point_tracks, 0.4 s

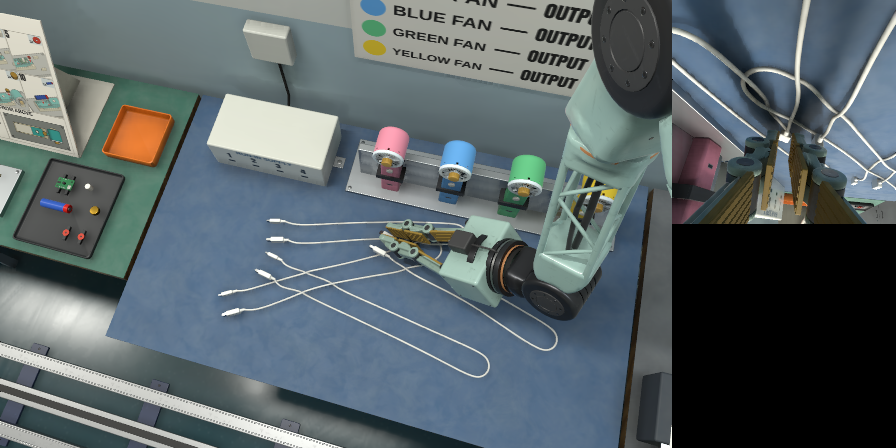R 114 24 1079, -63 -17 76, -52 82 -25, 13. Base. Camera 1060, -9 -34 -94
0: (443.9, 249.0, 0.988)
1: (399.3, 228.7, 1.083)
2: (390.7, 243.1, 1.075)
base: (0.000, 0.000, 0.000)

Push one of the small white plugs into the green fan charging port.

0: (443.5, 249.6, 0.991)
1: (398.2, 230.9, 1.086)
2: (391.4, 242.2, 1.079)
